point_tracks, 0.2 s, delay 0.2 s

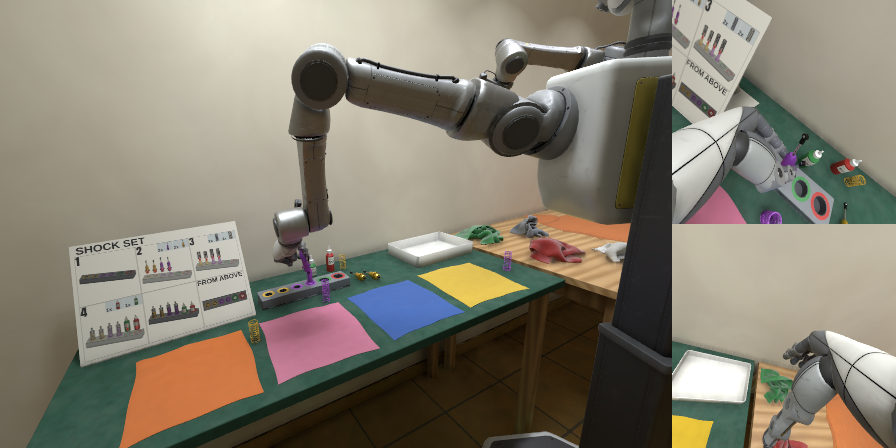R 529 -330 1082, 6 97 25, -6 -25 97, 104, tips 9 -10 133, 25 112 135, 7 113 135, -11 113 131. L -110 100 958, 49 39 78, 87 -31 -39, 5, tips 16 -35 134, 17 -63 135, 7 -49 67, -11 -46 61. Base. Camera 482, -6 -97 -25
0: (484.7, 94.9, 1.052)
1: (492.2, 130.0, 1.022)
2: (473.8, 131.6, 1.142)
3: (0.009, -0.010, 0.133)
4: (0.025, 0.112, 0.135)
5: (0.007, 0.113, 0.135)
6: (-0.011, 0.113, 0.131)
10: (276.3, 241.7, 0.864)
11: (303.6, 253.6, 0.954)
12: (297.2, 255.6, 0.963)
13: (0.016, -0.035, 0.134)
14: (0.017, -0.063, 0.135)
15: (0.007, -0.049, 0.067)
16: (-0.011, -0.046, 0.061)
base: (0.000, 0.000, 0.000)

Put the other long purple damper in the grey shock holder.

0: (484.7, 95.0, 1.052)
1: (492.2, 130.0, 1.023)
2: (473.8, 131.7, 1.142)
10: (272.6, 250.5, 0.870)
11: (296.6, 260.9, 0.968)
12: (291.3, 261.0, 0.976)
13: (0.021, -0.056, 0.127)
14: (0.020, -0.044, 0.128)
15: (0.007, -0.049, 0.068)
16: (-0.011, -0.047, 0.061)
